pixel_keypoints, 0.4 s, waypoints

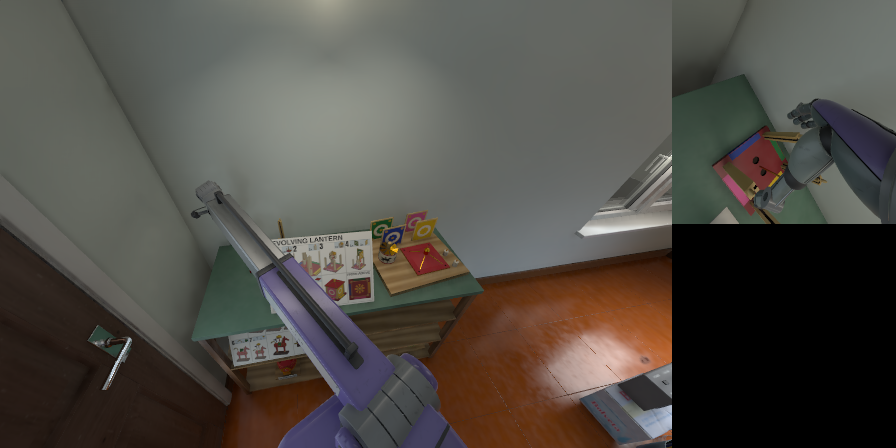R -430 18 978, 33 80 50, -40 -36 84, 93, tips 15 -17 118, 21 111 115, 4 113 118, -13 113 115, -29 109 93. Base. Camera 860, 0 -76 -65

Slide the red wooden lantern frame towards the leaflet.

R389489548404529547404514543i500501500m500501500r500500500l500500500 B500500500
